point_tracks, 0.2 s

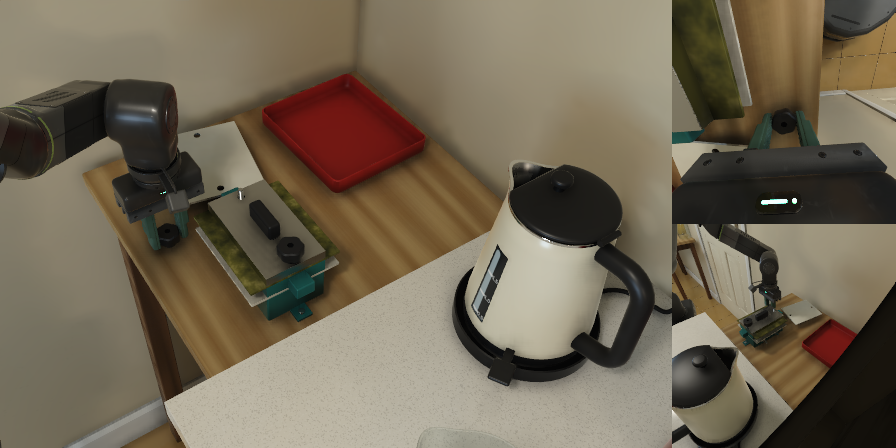R -243 14 1093, -3 68 73, -83 39 -40, 33. Camera 838, 3 -68 -73
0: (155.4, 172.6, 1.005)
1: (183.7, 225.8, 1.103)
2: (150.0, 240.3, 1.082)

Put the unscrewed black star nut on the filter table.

0: (155.5, 173.8, 1.006)
1: (188.4, 224.7, 1.108)
2: (145.3, 243.5, 1.080)
